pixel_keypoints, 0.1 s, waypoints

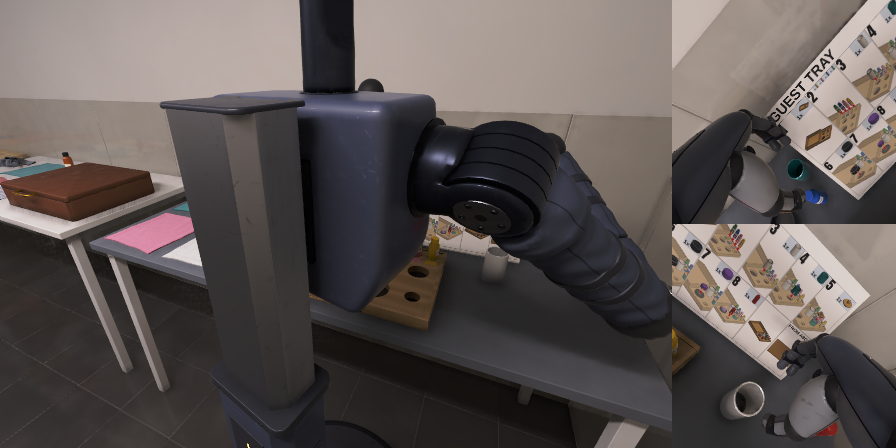R 433 -13 809, 2 90 43, 33 -41 85, 54, tips 15 12 124, 24 82 126, 7 81 126, -10 41 66, -22 39 60. L 177 -217 1028, 1 90 43, -64 34 -69, 55, tips 15 -13 124, 24 -82 126, 6 -83 125, -10 -40 66, -21 -39 59. Base. Camera 534, -2 -90 -43

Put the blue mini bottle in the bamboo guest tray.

R679422501670501497667481505t500500500i500500500m500500500r500500500l500500500 L550348518543408520553402514t501496499i500502500m500502500r500500500l500500500 B500500500
